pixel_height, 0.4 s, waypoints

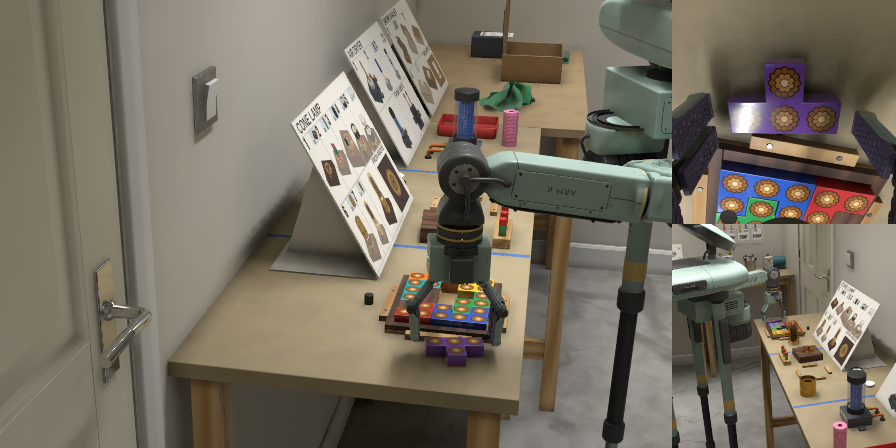R 174 649 1278, 0 100 0, -100 0 0, 101. Base. Camera 680, 0 35 94, 100 0 0

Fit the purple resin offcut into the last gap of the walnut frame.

R454335028500500500472
